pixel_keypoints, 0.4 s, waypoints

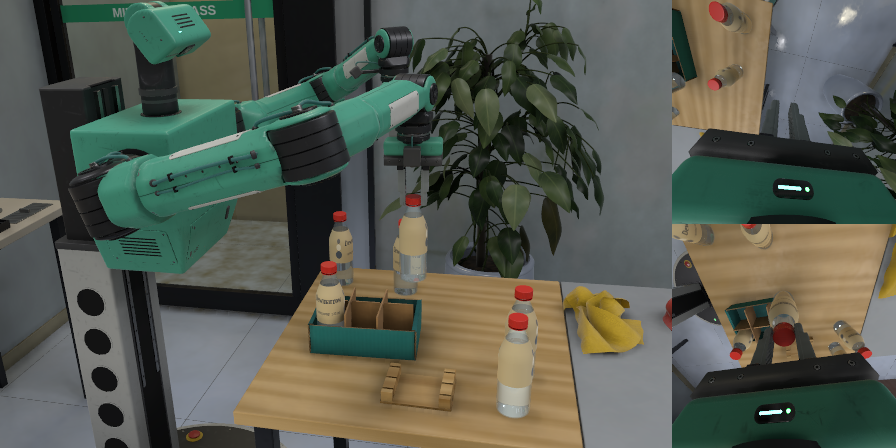R 154 -50 1341, 4 94 34, 98 2 -18, 30. L 142 -227 1647, 3 94 35, 22 -35 91, 15. Base. Camera 1493, -4 -94 -35

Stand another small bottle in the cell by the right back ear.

R564382475552473476576473476 L556286500558357500556362500 B500500500
